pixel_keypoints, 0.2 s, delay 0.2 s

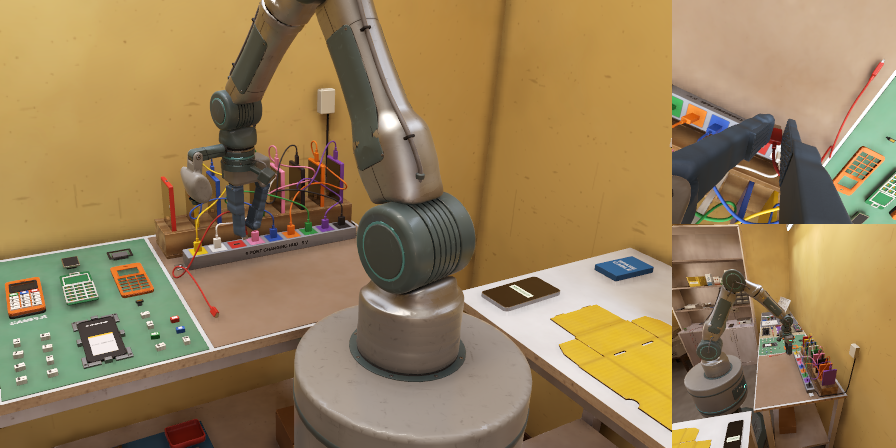R -191 10 1306, -2 91 41, -79 24 -56, 14. Base. Camera 622, 3 -92 -39

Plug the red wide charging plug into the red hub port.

R406423519405495528397497535 B500500500
